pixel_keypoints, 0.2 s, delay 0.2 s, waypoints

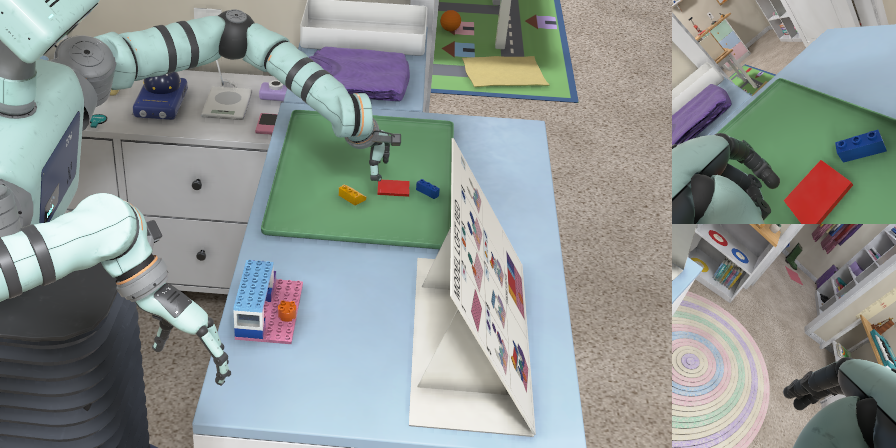R -184 170 1344, -3 81 59, 88 30 -37, 81, tips 13 -10 103, 18 89 104, 3 90 105. L 91 -102 2065, 16 83 53, -25 56 -79, 35, tips 13 -7 94, 13 -72 94, 5 -37 62. Base. Camera 1204, 3 -81 -59

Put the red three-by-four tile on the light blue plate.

R349590500t500500500 L550356529557444531557422530t501500500m500500499 B500499500
